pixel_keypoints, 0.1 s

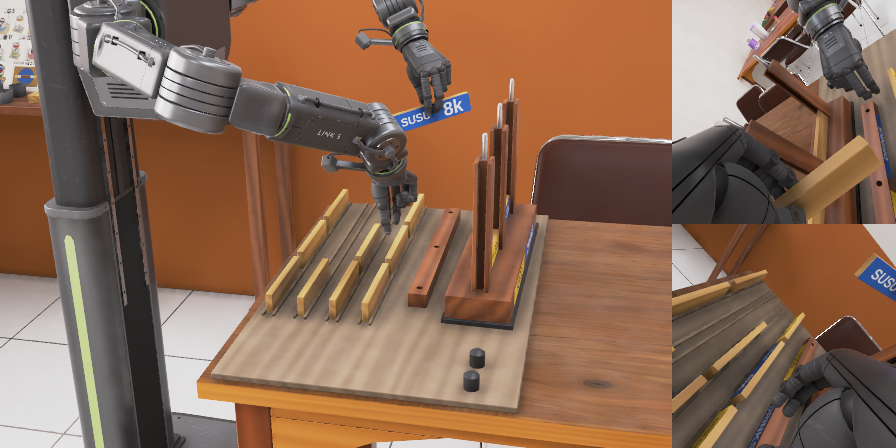R 86 -3 1528, 10 93 36, 22 -37 90, 30, tips 12 17 104, 20 60 105, 6 61 105, -8 34 55, -18 32 50. L 165 -205 1676, 21 92 32, -35 -24 91, 6, tips 12 -28 104, 20 -46 106, 5 -47 105, -8 -35 47, -19 -35 43. Base. Camera 1479, -3 -93 -38

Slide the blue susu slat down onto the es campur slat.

R539396499547512497546494501t500500500i500500500m500500500l501500500 L592215488603316485610317490t502484494i498509497m500507496r500501501l500500500 B500500500
